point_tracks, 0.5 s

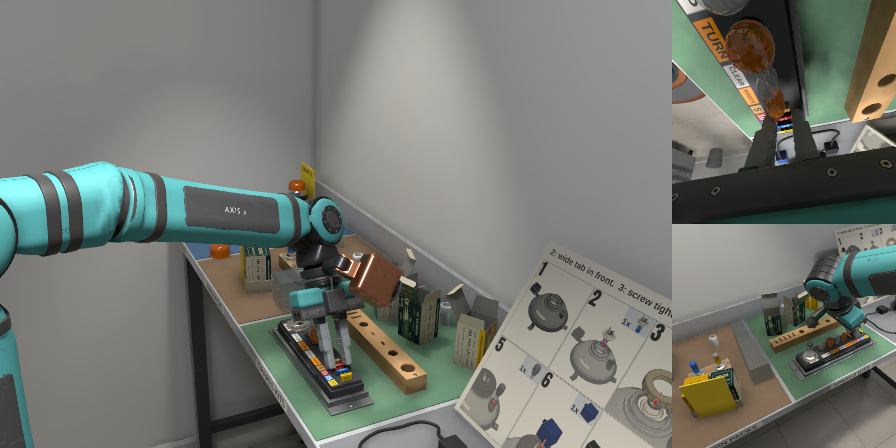R 3 220 1051, 19 98 -8, 90 -14 41, 18. Camera 636, 2 -93 -36
0: (322.9, 285.4, 1.061)
1: (326.1, 360.8, 1.043)
2: (347.4, 355.5, 1.059)

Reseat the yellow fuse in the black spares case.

0: (323.4, 283.5, 1.060)
1: (322.3, 360.1, 1.039)
2: (351.9, 352.7, 1.061)
